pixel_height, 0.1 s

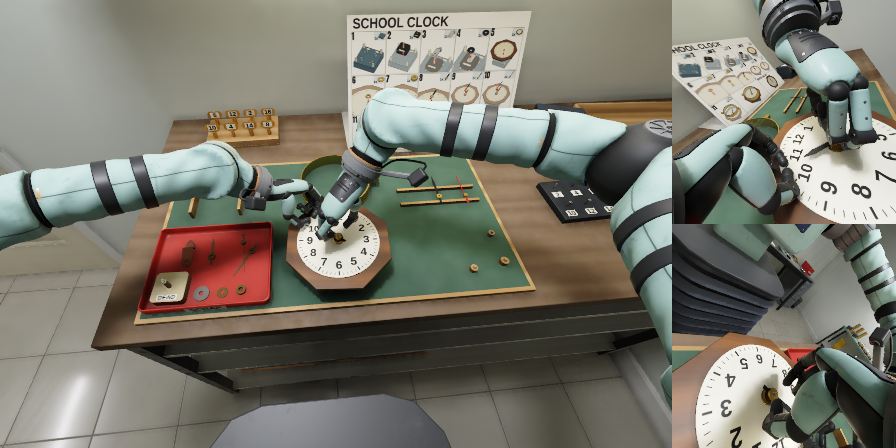R 9 434 294, -1 100 0, -77 -1 -64, 11, tips 15 23 91, 14 56 92, 6 37 62. L -40 456 333, 39 87 -31, -64 1 -77, 0, tips 15 -31 90, 16 -48 91, 5 -37 62. Base. Head -5 46. Camera 521, 1 81 58, 100 -1 0

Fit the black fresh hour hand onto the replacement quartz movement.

R336232087500490499501t500499500i500500500m500500499 L311221064500500500501t500500500i499501500m500500501 B500500500
